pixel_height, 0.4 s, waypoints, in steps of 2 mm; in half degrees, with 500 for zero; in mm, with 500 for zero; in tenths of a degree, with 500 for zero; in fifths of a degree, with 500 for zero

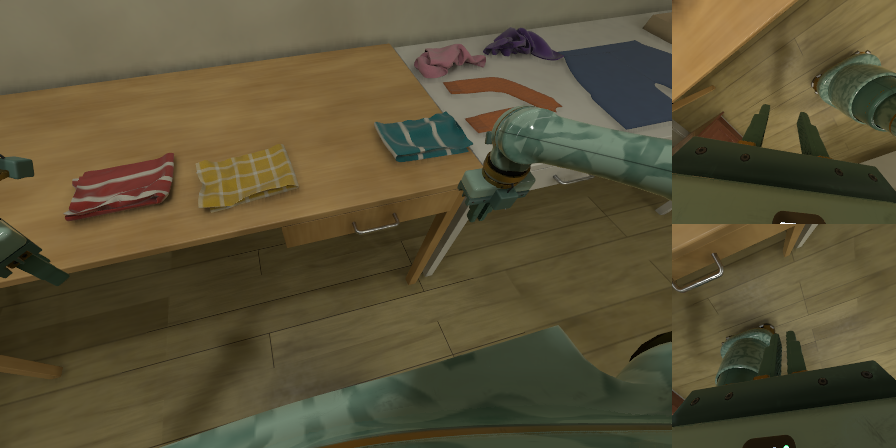R 294 498 359, 5 100 1, 99 -5 14, 9. L -433 402 189, -1 100 0, 86 0 -50, 39. Base. Head -15 56. Camera 1394, 0 83 56, 100 0 0

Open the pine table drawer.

R453220437504452488505 L045268496 B500500500
